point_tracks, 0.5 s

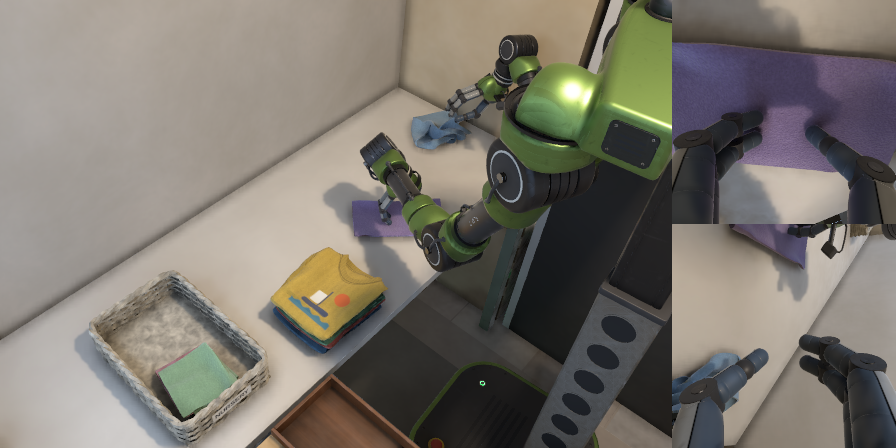R 331 -304 1749, -78 52 34, -56 -35 -75, 30, tips 0 -24 146, 12 23 147, -12 22 147. L 170 -19 1703, -3 70 71, 100 -2 6, 41, tips 0 30 146, 12 -28 147, -12 -29 147. Base. Camera 2050, 1 -70 -72
0: (492.7, 86.7, 1.708)
1: (458.8, 117.0, 1.768)
2: (451.2, 108.3, 1.731)
3: (0.000, -0.024, 0.146)
4: (0.012, 0.023, 0.147)
5: (-0.012, 0.022, 0.147)
10: (403.3, 182.7, 1.617)
11: (409.8, 215.8, 1.704)
12: (387.2, 216.3, 1.701)
13: (0.000, 0.030, 0.146)
14: (0.012, -0.028, 0.147)
15: (-0.012, -0.029, 0.147)
base: (0.000, 0.000, 0.000)

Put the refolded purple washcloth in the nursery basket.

10: (403.2, 184.0, 1.620)
11: (407.5, 217.0, 1.707)
12: (389.5, 217.4, 1.704)
13: (0.000, 0.020, 0.143)
14: (0.012, -0.021, 0.145)
15: (-0.012, -0.021, 0.146)
